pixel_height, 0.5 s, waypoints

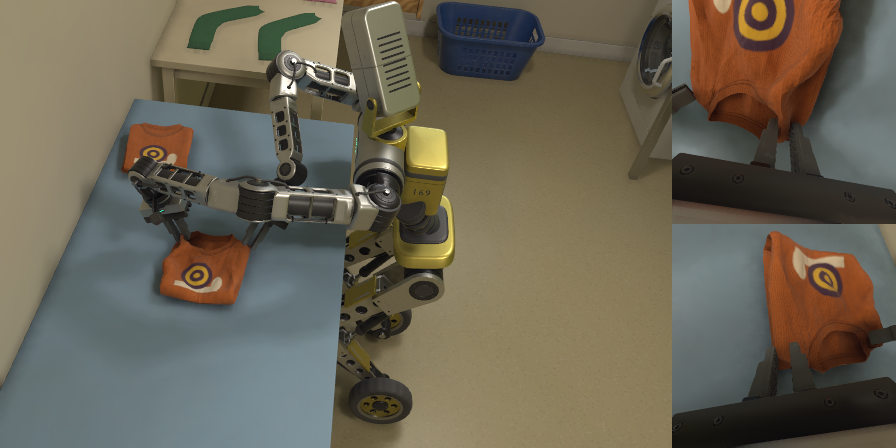R -86 1331 1272, -45 73 -52, -87 -50 5, 16. L -257 1326 1277, 37 93 -4, -92 38 9, 15. Base. Camera 1368, 7 70 71, 100 -10 0

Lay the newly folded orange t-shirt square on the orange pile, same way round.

R251238047500500500508 L181231052502500502509 B500500500
